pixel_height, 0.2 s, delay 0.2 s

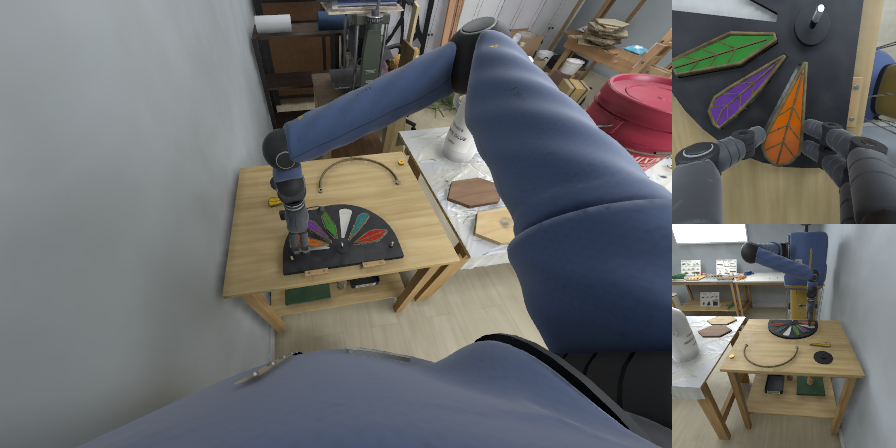R -120 667 419, -1 100 -2, 9 -2 -100, 47, tips 0 -36 176, 15 34 178, -15 34 178. Base. Head -4 54. Camera 724, 0 81 59, 100 0 0

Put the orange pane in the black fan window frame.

R301240041500500500485t500522494i500484496m500482496 B500500500
